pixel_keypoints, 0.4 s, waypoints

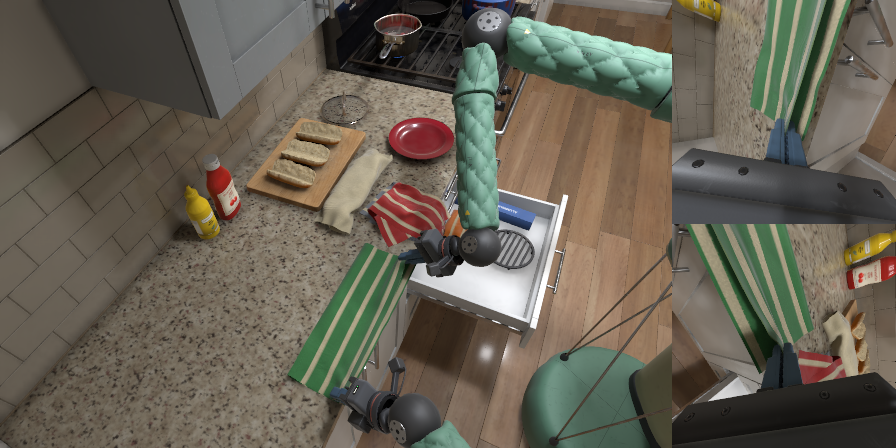R 174 86 1094, -67 18 73, -56 -76 -33, 2. L 5 352 895, -61 10 79, 60 71 38, 2. Base. Camera 1366, -8 -64 -76

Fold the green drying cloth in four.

R607540500569552499566547501 L540774505503756503498750506 B500500500
